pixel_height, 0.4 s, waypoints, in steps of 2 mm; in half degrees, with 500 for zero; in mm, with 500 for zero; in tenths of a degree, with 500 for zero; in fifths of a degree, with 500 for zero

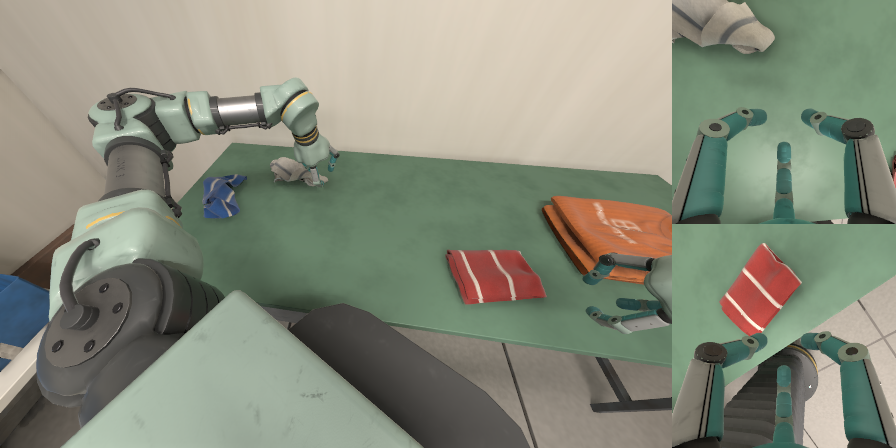R 451 362 157, 4 94 34, 24 32 -91, 45, tips 0 -30 146, 26 15 147, -26 15 147. L -45 396 557, 16 93 34, 86 -30 42, 45, tips 0 31 147, 26 -16 147, -26 -15 147. Base. Head 36 48. Camera 1367, 0 75 67, 100 0 0

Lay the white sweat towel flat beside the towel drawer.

R605297502500500500499i500500500m500500500 L285163468509489508501t500500500i500500500m500500500 B500500500 E499500
